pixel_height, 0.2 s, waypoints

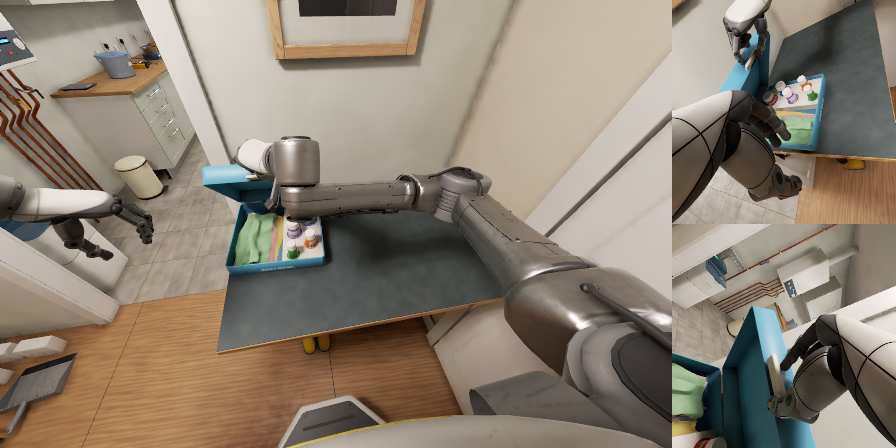R -193 327 493, -13 78 61, -86 -39 32, 22, tips 14 23 134, 17 77 135, 7 47 78, -11 44 70. L -416 348 278, 0 100 0, -70 0 -71, 48, tips 13 -19 134, 25 -83 135, 7 -83 135, -11 -83 131. Base. Head -12 46. Camera 633, 0 72 70, 100 0 0

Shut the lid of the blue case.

R260174306500500499499t500501500i500500501m500500499r500500500 L125244284500502500501t500500500m500500500r500500500 B500500500
